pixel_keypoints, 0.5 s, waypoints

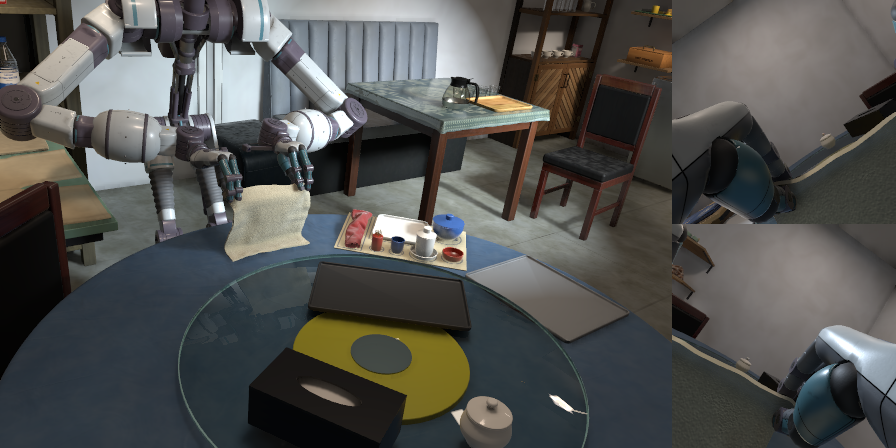R -273 -73 1540, 34 92 -20, 47 -36 -80, 0, tips 22 50 152, 30 70 154, 6 68 153. L -99 -110 1645, 30 92 -24, -43 35 83, 0, tips 20 -46 154, 27 -64 155, 6 -61 155. Base. Camera 794, 9 -90 -43

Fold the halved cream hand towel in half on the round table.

R380407516391469516394464516t501516494i500488496m499497499 L449393516459452518463447514t504472490i501517494m501508496 B500500500
